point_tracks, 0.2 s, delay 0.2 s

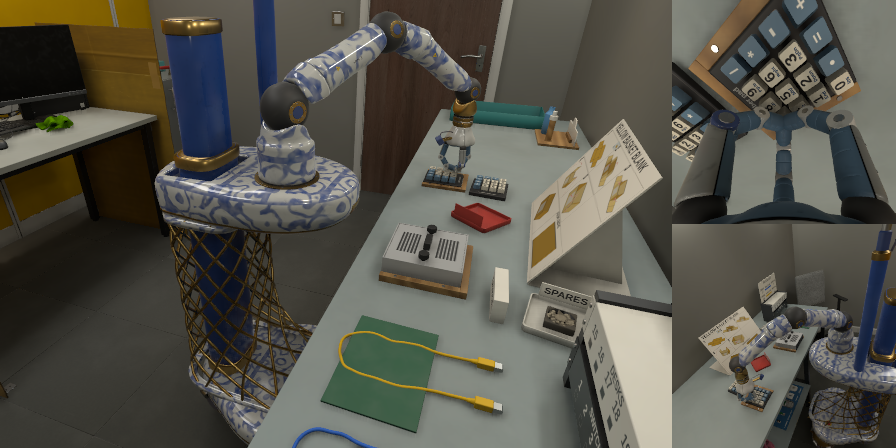R 381 -170 1366, -2 87 48, -5 -48 87, 0, tips 0 -6 131, 6 3 131, -5 2 131. Base. Camera 521, 2 -88 -48
0: (459.7, 133.3, 1.308)
1: (454.7, 171.1, 1.357)
2: (452.8, 168.7, 1.375)
3: (0.000, -0.006, 0.131)
4: (0.006, 0.003, 0.131)
5: (-0.005, 0.002, 0.131)
base: (0.000, 0.000, 0.000)

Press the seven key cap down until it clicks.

0: (460.4, 130.3, 1.304)
1: (455.1, 168.3, 1.353)
2: (453.3, 166.0, 1.370)
3: (0.000, -0.014, 0.130)
4: (0.009, 0.005, 0.126)
5: (-0.008, 0.004, 0.127)
